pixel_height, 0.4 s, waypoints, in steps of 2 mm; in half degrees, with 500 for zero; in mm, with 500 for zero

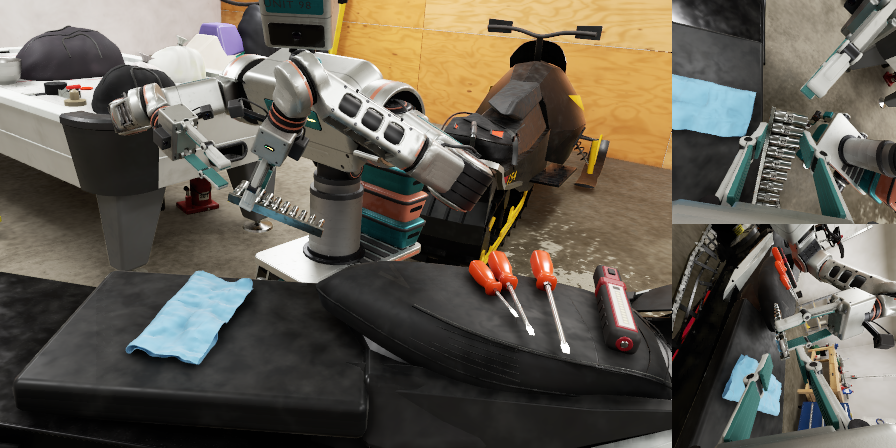R -218 359 1095, 69 35 -63, 18 -93 -32, 40. L -141 380 1043, -35 87 36, 27 -27 92, 53. Camera 1340, 2 39 92, 100 -4 0

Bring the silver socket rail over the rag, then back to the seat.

R227179485500500501500 L254190481500500499460
